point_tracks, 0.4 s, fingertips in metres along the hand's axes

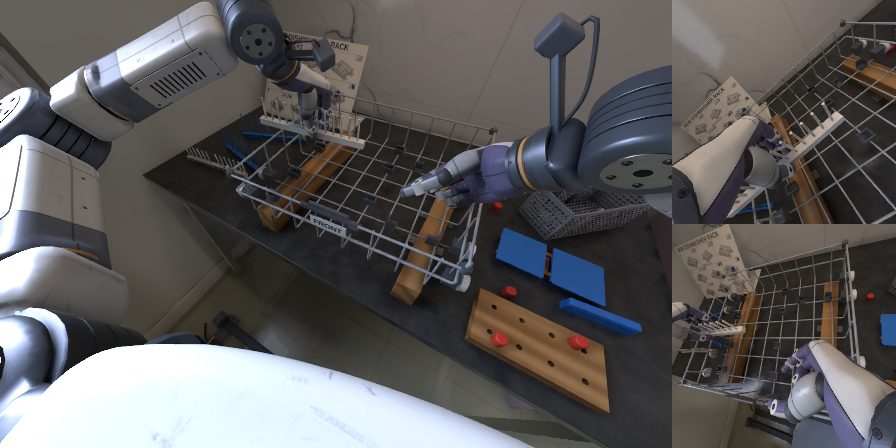R 121 -57 364, -82 28 50, 43 -28 86, 27, tips 16 18 125, 15 76 126, 7 43 74, -10 40 66, -21 39 60. L -42 -204 501, 0 62 79, -53 67 -52, 9, tips 15 -34 125, 21 -59 125, 4 -57 125, -12 -54 121, -27 -54 109. Base. Camera 510, 0 -62 -79
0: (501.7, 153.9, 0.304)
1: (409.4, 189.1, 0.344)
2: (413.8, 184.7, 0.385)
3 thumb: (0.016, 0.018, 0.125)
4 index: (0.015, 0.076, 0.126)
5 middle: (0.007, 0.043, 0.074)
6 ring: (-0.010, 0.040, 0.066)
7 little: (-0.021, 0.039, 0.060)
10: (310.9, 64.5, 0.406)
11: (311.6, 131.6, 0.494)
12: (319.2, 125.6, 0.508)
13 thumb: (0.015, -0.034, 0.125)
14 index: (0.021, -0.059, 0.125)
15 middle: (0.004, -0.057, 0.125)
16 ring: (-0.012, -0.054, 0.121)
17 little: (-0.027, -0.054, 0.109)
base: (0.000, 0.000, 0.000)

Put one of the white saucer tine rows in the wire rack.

0: (501.8, 153.5, 0.304)
1: (409.5, 188.8, 0.344)
2: (413.8, 184.4, 0.385)
3 thumb: (0.015, 0.018, 0.125)
4 index: (0.015, 0.077, 0.126)
10: (333.4, 100.0, 0.443)
11: (331.5, 155.7, 0.532)
12: (336.2, 151.4, 0.543)
13 thumb: (0.016, -0.054, 0.118)
14 index: (0.020, -0.047, 0.122)
15 middle: (0.004, -0.053, 0.123)
16 ring: (-0.012, -0.052, 0.121)
